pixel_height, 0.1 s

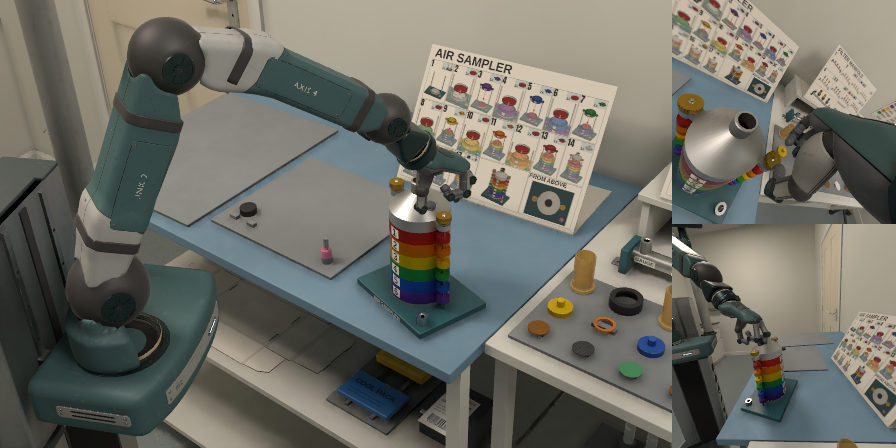R 132 853 1291, 0 100 0, 89 0 45, 20, tips 17 23 106, 17 71 107, 6 44 74. Base. Camera 1085, -3 56 83, 100 6 0

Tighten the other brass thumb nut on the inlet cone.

R443210228500500500499t501501500i499500500m500500500 B500500500
